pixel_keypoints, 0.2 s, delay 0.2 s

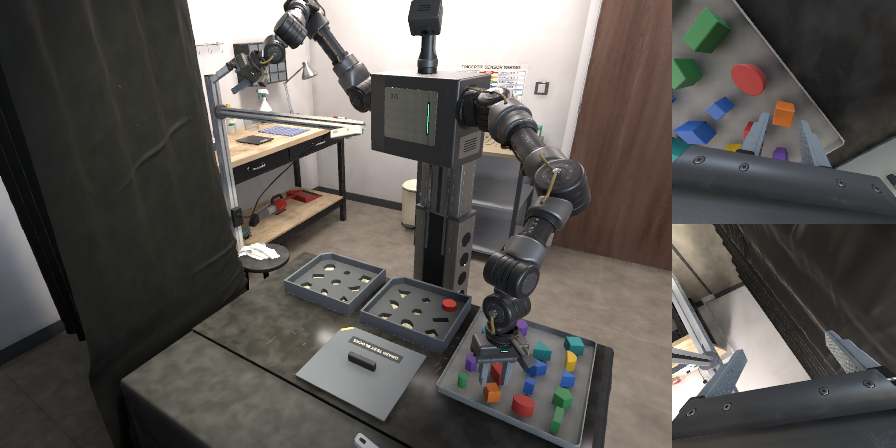R -374 -469 1388, -84 45 30, -33 1 -95, 110. L 366 361 956, 4 90 43, -100 5 -2, 40. Base. Camera 815, -4 -90 -43

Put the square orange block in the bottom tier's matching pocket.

R417262500 L660683513642742512666740512 B500500500
